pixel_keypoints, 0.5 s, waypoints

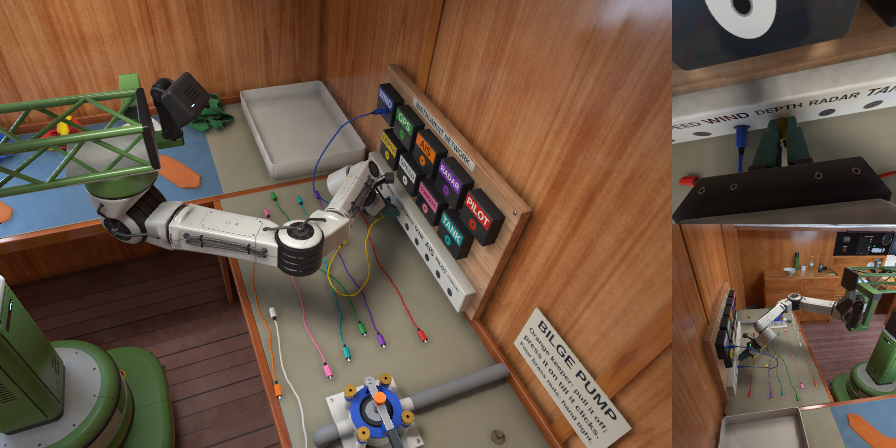R 169 -38 1407, 66 32 68, 34 68 -65, 14. Base. Camera 1865, 5 -70 -71

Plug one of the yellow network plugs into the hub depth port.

R531458500554476497556483503
